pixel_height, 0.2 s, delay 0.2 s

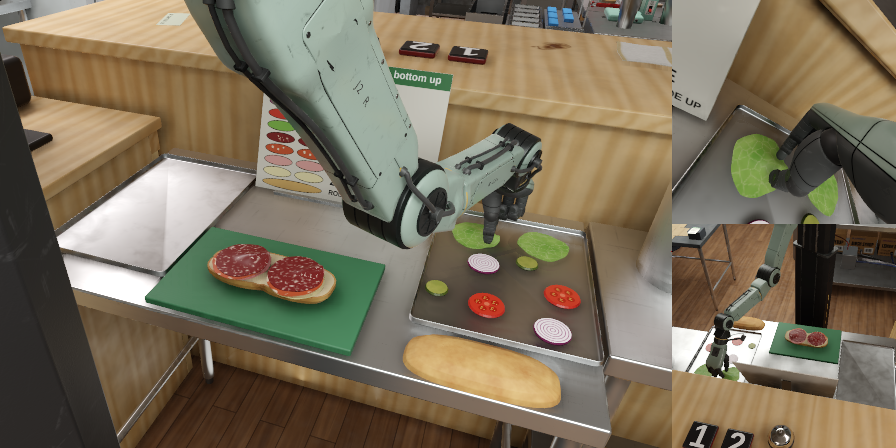R 339 585 904, 0 100 1, 46 -1 89, 12, tips 19 28 149, 22 66 151, 7 52 89, -13 48 80. Base. Camera 609, 2 54 84, 100 -4 0

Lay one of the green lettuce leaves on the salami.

R490230019499500501490t501507499i501492498m500500499r500500499 B500500500
